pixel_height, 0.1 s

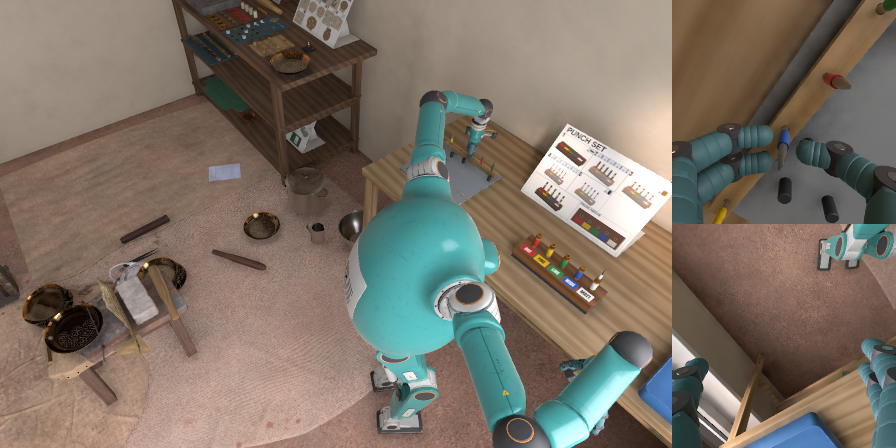R 572 1067 411, 0 100 0, -7 0 100, 126, tips 0 -75 146, 12 74 147, -12 74 147. L 568 1264 1512, 2 100 5, -34 5 -94, 17, tips 0 18 129, 12 -16 131, -12 -16 130. Base. Camera 1306, 0 75 66, 100 0 0

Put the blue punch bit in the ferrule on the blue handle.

R580395238 L469153042500500500494t500495500i500504500m500504500
